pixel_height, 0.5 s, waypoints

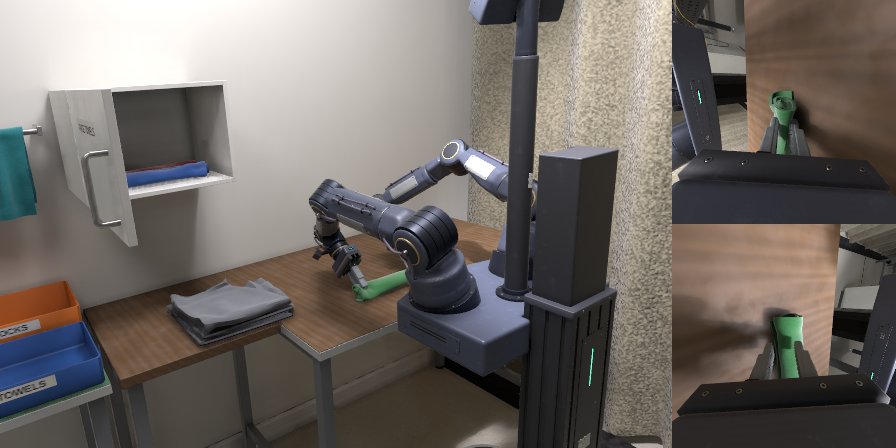R 215 617 1604, 37 77 -52, 45 -64 -63, 29. L 44 635 1463, 46 64 -62, -37 77 52, 14. Base. Camera 665, -2 28 96, 100 6 0

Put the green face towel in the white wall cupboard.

R407256072533500523539 L361285030500500500497 B500500500
